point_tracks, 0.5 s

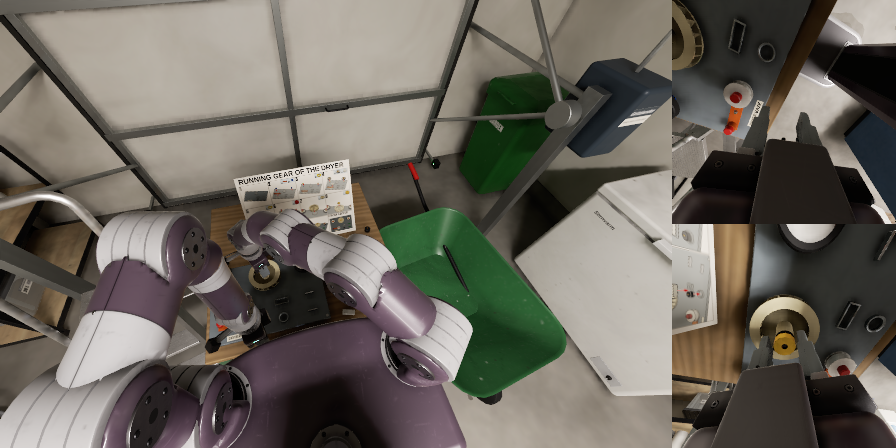R -259 157 888, 0 58 82, 63 63 -45, 37. L -214 307 717, 0 58 82, 48 71 -50, 40. Base. Camera 899, 0 -58 -82
0: (251.6, 251.1, 0.790)
1: (256.9, 262.1, 0.901)
2: (265.1, 273.6, 0.875)
10: (247.2, 320.5, 0.619)
11: (262.9, 341.7, 0.702)
12: (255.8, 321.9, 0.733)
base: (0.000, 0.000, 0.000)

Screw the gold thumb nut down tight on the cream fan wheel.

0: (251.8, 251.1, 0.791)
1: (252.8, 269.3, 0.886)
2: (269.3, 266.5, 0.891)
10: (247.2, 320.5, 0.619)
11: (262.8, 341.8, 0.702)
12: (255.7, 322.0, 0.733)
